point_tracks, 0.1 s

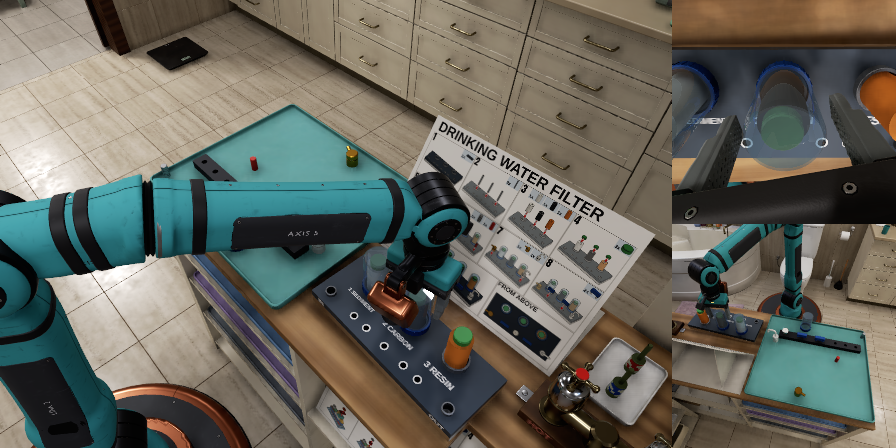R 141 130 865, 3 67 74, 79 44 -43, 72. Camera 844, -3 -67 -74
0: (423.8, 255.0, 0.776)
1: (394.3, 285.3, 0.885)
2: (440.2, 312.0, 0.845)

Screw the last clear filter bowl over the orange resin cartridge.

0: (424.5, 234.8, 0.745)
1: (393.3, 269.3, 0.853)
2: (441.9, 295.2, 0.815)
